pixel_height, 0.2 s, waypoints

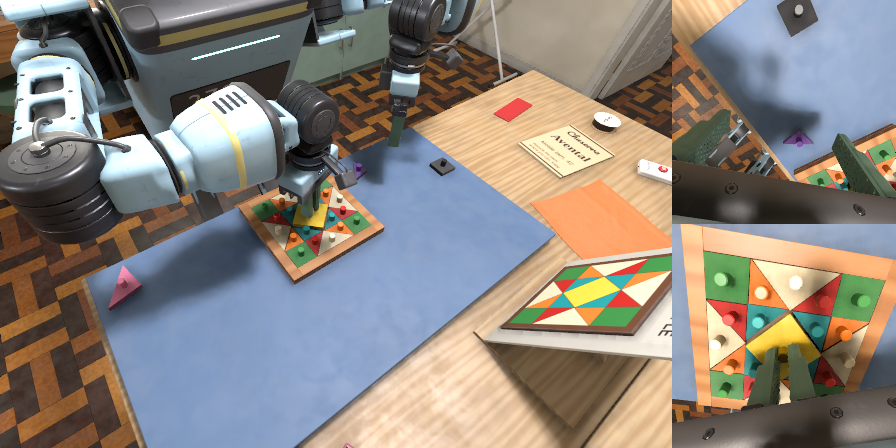R -27 512 452, 0 100 0, -53 0 -85, 11. L 141 440 627, 0 100 0, -14 0 -99, 110. Base. Camera 578, 3 78 63, 100 -4 0

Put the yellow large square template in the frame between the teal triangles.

R309209060500500500489 L395122139
